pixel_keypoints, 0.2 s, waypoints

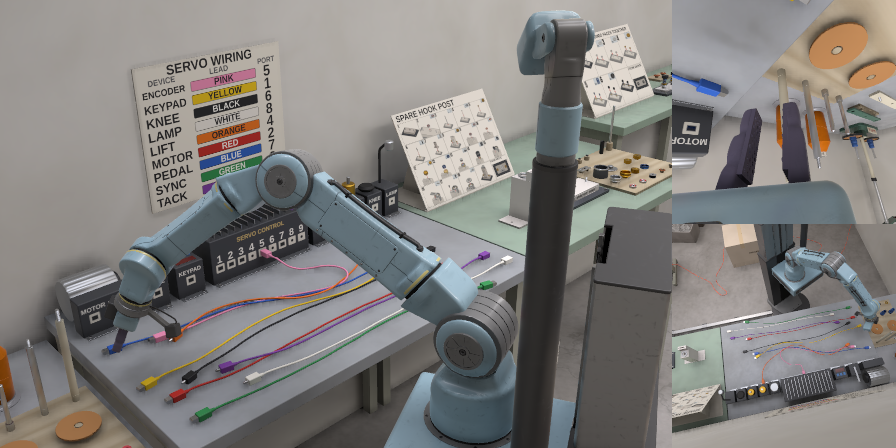R -425 235 1482, -39 84 39, 1 42 -91, 21. Base. Camera 1705, -3 -91 -41

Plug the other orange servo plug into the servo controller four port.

R319582535301651526302667527 B500500500
